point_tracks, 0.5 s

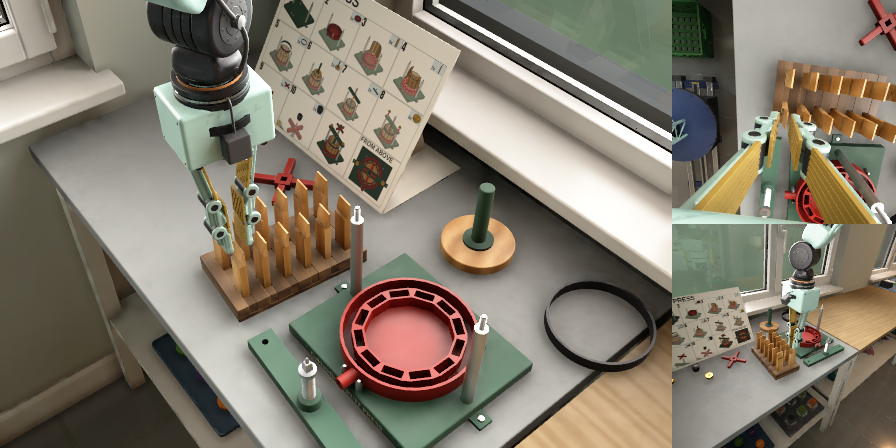R -143 10 1055, 1 71 71, 84 -38 37, 16. Base. Camera 906, -1 -71 -71
0: (222.7, 164.3, 0.970)
1: (220.9, 235.1, 1.048)
2: (244.2, 225.0, 1.062)
base: (0.000, 0.000, 0.000)

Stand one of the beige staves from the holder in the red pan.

0: (226.9, 190.5, 1.002)
1: (224.8, 257.2, 1.080)
2: (247.4, 247.2, 1.094)
